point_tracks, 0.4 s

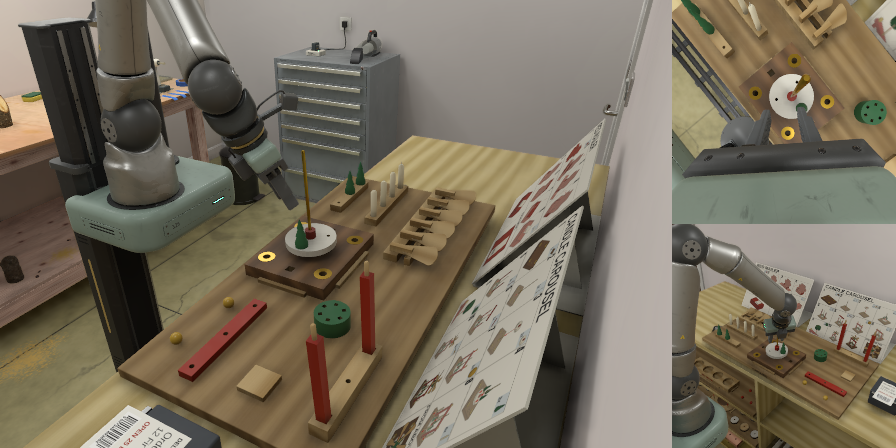R -88 -48 872, 40 68 61, 45 43 -78, 38. Base. Camera 1381, -1 -88 -48
0: (249.6, 141.3, 0.798)
1: (278.3, 189.0, 0.894)
2: (290.6, 201.8, 0.849)
base: (0.000, 0.000, 0.000)

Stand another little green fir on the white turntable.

0: (269.7, 120.0, 0.888)
1: (297.6, 167.7, 0.976)
2: (302.7, 179.8, 0.927)
